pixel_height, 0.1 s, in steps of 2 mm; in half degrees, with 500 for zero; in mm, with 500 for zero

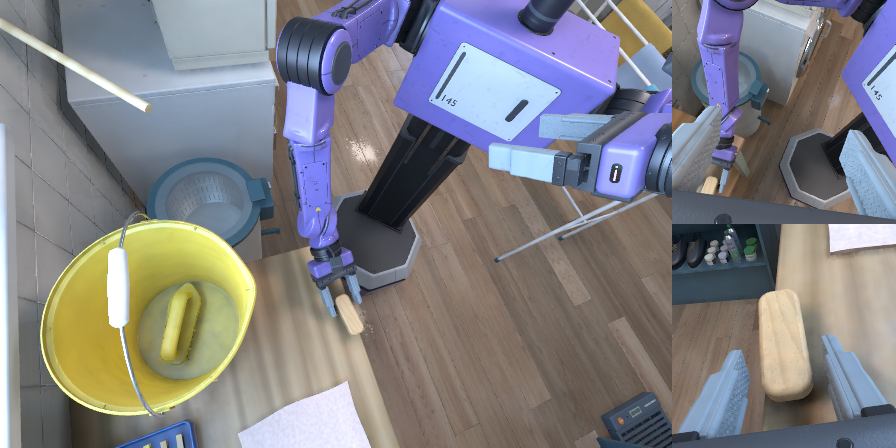R 162 774 148, 40 54 -74, -88 0 -47, 58. L 284 281 254, -44 67 59, 82 3 57, 94. Camera 1663, 17 90 40, 98 -18 0

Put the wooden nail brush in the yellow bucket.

R343302445500500500500 L526139691
